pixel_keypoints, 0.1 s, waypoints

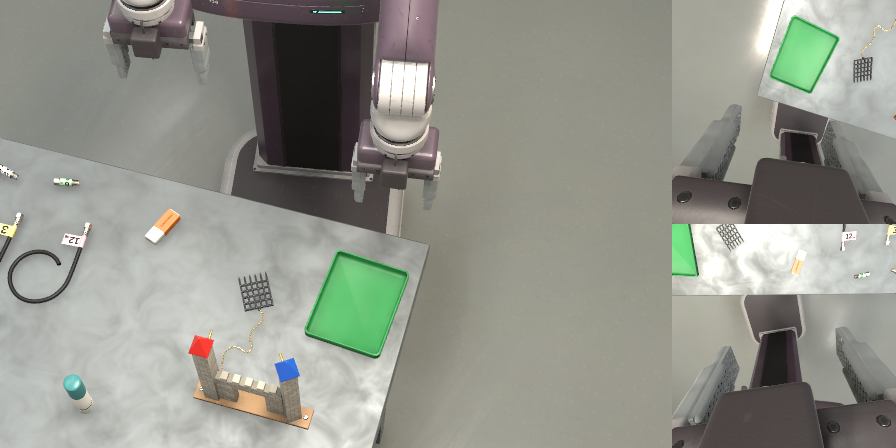R -226 -204 1462, 1 49 87, -99 -9 6, 94. L 75 -41 1453, 0 51 86, -99 -12 7, 78. Camera 2358, -1 -49 -87

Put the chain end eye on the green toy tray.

R300176500358271500273261500 L527410504491478505561488506
